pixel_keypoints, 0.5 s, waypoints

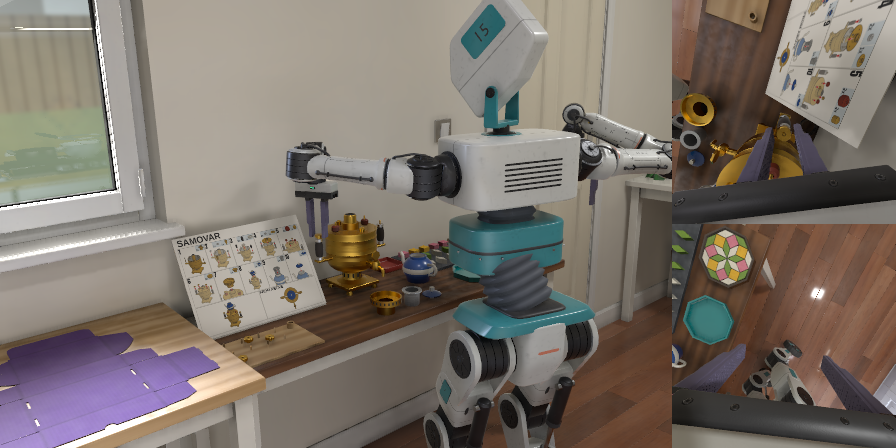R 717 -79 1907, 4 97 25, 80 12 -59, 128. L -55 30 1957, 4 97 25, -89 -8 45, 34. Base. Camera 730, -4 -97 -25

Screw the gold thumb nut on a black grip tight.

R732403500706457500754464500 L480457500474514487489511513 B500500500
